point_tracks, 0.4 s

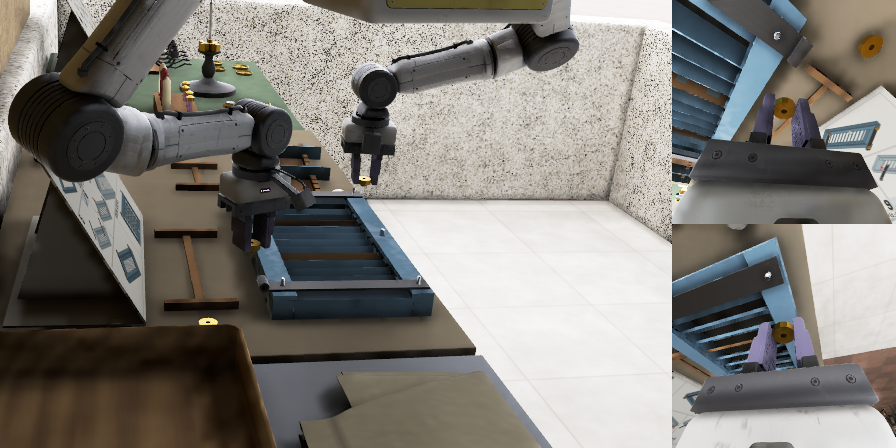R 54 -91 1686, -9 93 35, 99 5 13, 24. L -127 22 1346, -9 93 37, -80 15 -58, 24. Base. Camera 1412, 9 -93 -36
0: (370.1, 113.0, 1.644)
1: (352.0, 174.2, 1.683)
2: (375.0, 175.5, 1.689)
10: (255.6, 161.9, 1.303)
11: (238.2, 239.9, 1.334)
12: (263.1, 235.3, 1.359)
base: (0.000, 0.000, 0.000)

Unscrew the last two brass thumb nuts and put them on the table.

0: (354.3, 97.9, 1.755)
1: (341.3, 154.1, 1.807)
2: (355.3, 158.3, 1.789)
10: (256.1, 193.9, 1.222)
11: (238.9, 272.3, 1.265)
12: (263.2, 274.4, 1.266)
